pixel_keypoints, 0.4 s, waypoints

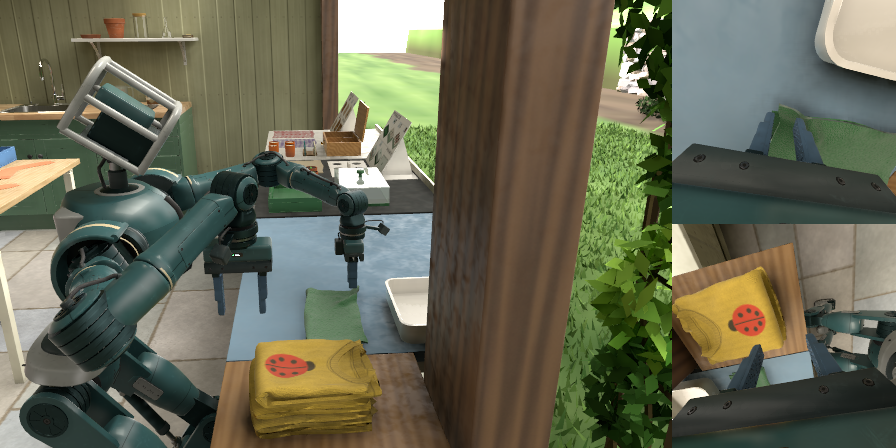R -164 143 967, 0 94 33, -100 3 -8, 60. L 42 147 1438, 0 96 29, 7 29 -96, 28. Base. Camera 1454, -1 -94 -33

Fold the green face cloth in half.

R402525500 L520529504521598505519588505 B500500500
